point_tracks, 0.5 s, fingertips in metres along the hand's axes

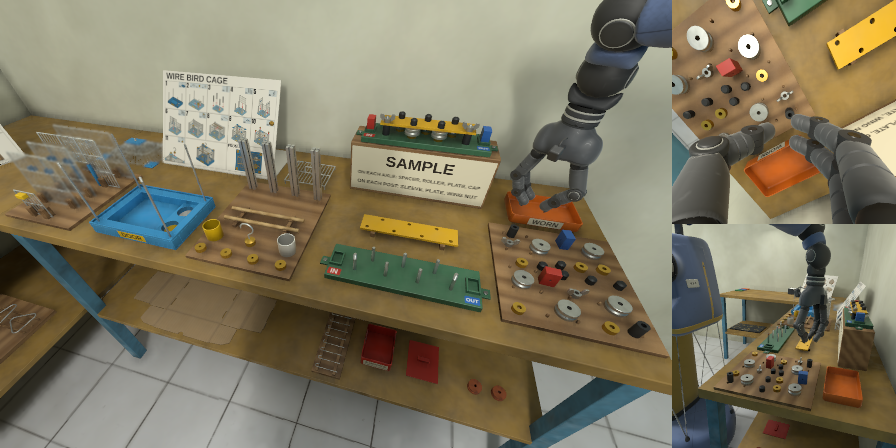R 452 -57 685, 0 75 66, -64 -51 57, 19, tips 0 -23 175, 15 18 177, -15 18 177. Camera 543, -1 -74 -67
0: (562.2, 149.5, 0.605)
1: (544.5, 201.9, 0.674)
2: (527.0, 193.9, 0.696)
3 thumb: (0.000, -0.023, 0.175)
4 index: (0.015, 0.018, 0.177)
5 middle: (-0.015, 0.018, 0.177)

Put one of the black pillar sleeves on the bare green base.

0: (558.7, 155.3, 0.613)
1: (542.9, 206.8, 0.681)
2: (523.3, 197.7, 0.706)
3 thumb: (0.000, -0.025, 0.177)
4 index: (0.015, 0.022, 0.179)
5 middle: (-0.015, 0.022, 0.179)
